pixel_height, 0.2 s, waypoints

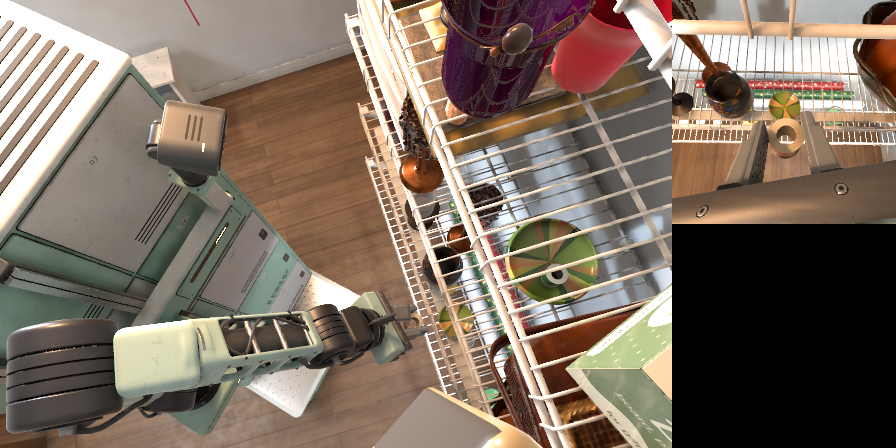R 38 879 86, 64 75 17, 44 -17 -88, 32. Camera 1124, -12 95 30, 99 12 0

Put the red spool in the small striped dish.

R413322191501493496490
